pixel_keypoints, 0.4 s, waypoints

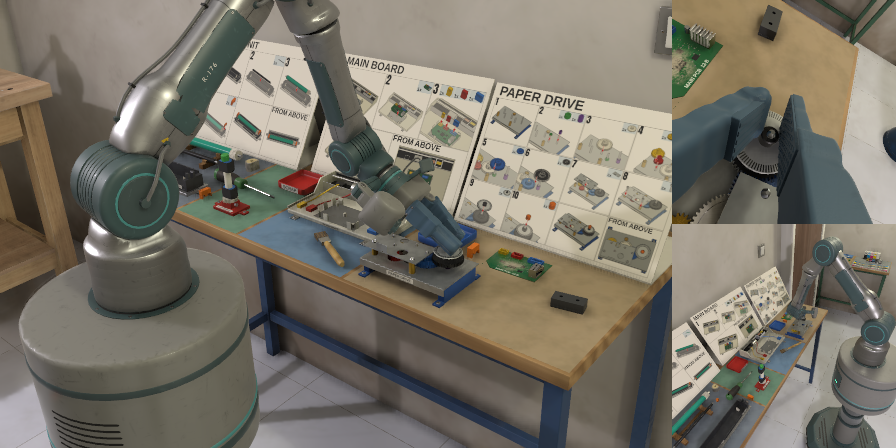R 207 36 1336, 69 69 -20, -53 30 -79, 12. Base. Camera 741, -6 -89 -46

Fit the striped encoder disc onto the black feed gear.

R567460500621523505610536496 B500500500
